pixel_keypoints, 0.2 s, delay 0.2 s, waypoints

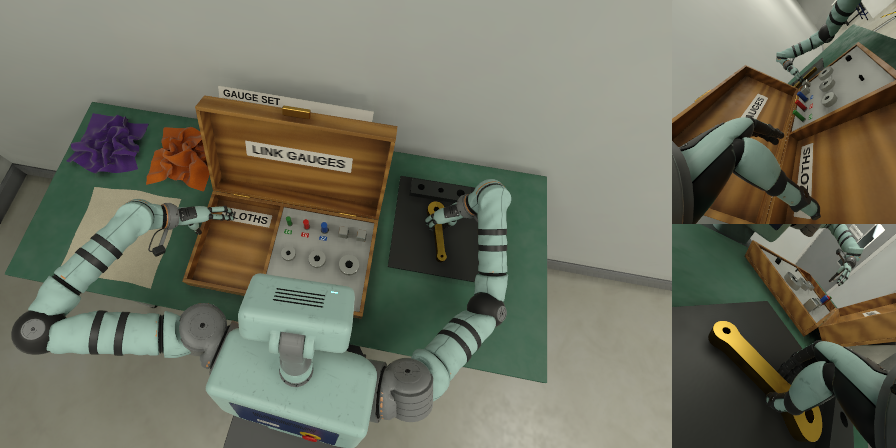R 301 9 1158, 0 36 93, -100 2 0, 18, tips 13 23 105, 18 54 105, 4 54 106. L -324 0 1051, 24 26 93, -90 43 11, 81, tips 13 10 103, 18 -89 104, 3 -90 105. Base. Camera 1107, 0 -36 -93

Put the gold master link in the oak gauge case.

R611480500604504500597503500t504532484i499477491m501486495 L352479500i500500500 B500499500
